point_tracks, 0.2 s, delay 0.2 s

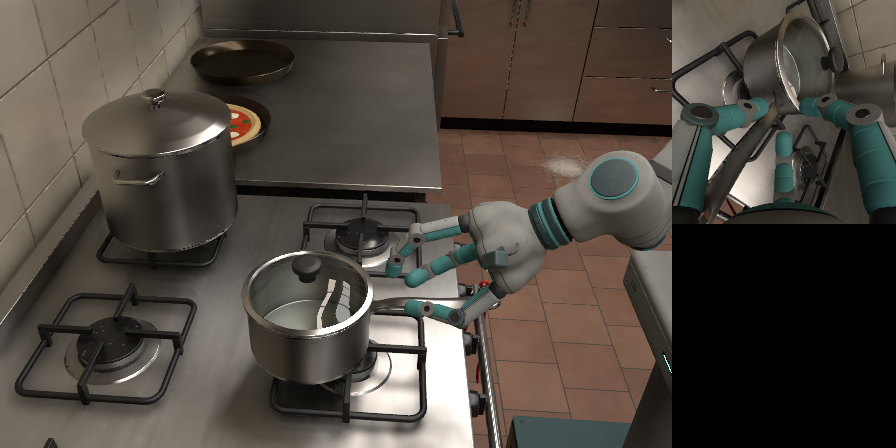R 99 80 877, -82 41 41, -19 -86 47, 42, tips 0 -31 179, 27 15 179, -27 15 179. Camera 1604, 0 -82 -57
0: (492.5, 247.6, 0.828)
1: (415.5, 304.4, 0.863)
2: (404.1, 262.3, 0.892)
3: (0.000, -0.031, 0.179)
4: (0.027, 0.015, 0.179)
5: (-0.027, 0.015, 0.179)

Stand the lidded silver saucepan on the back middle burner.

0: (484.2, 268.6, 0.849)
1: (408.5, 319.9, 0.886)
2: (399.2, 284.5, 0.910)
3: (0.000, -0.026, 0.179)
4: (0.023, 0.013, 0.179)
5: (-0.023, 0.013, 0.179)
